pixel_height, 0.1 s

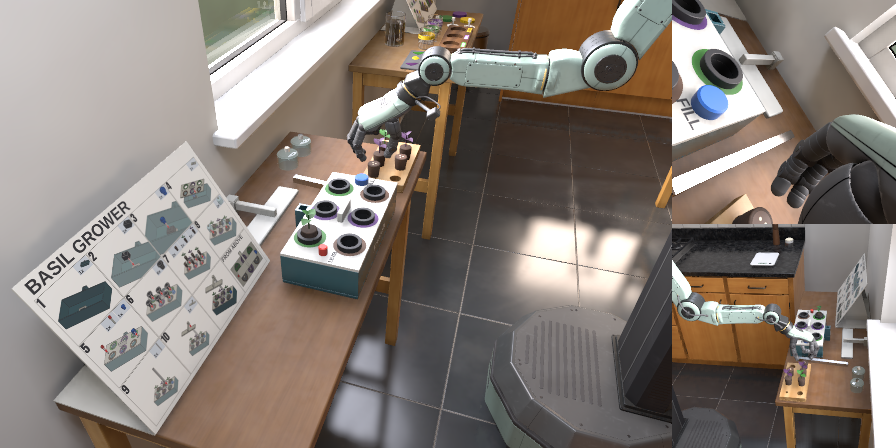R 94 640 1148, 0 98 20, -100 0 -3, 43, tips 19 25 149, 30 87 150, 8 87 150, -13 49 79. Base. Camera 730, 0 60 80, 100 1 0

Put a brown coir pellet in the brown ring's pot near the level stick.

R374151090500500500501t500500500i500500500m500500500r500500500 B500500500
